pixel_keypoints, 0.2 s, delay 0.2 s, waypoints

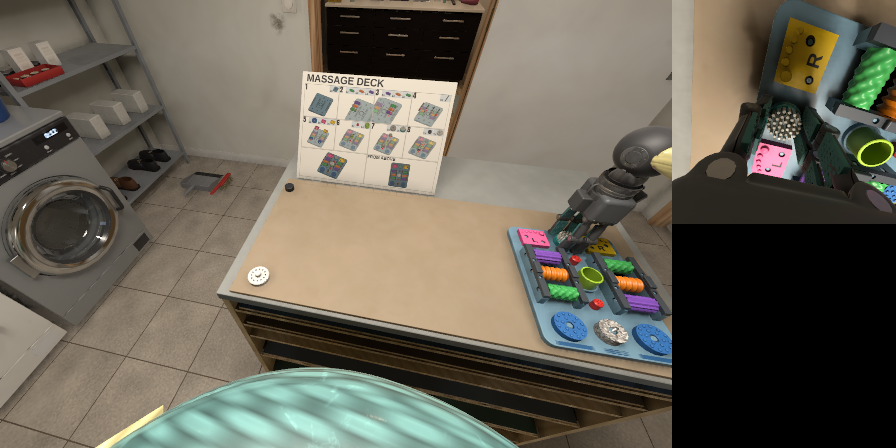R 542 33 653, 0 68 73, -18 72 -67, 41. Camera 541, 0 -69 -73

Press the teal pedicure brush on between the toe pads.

R761468513722511507731536516
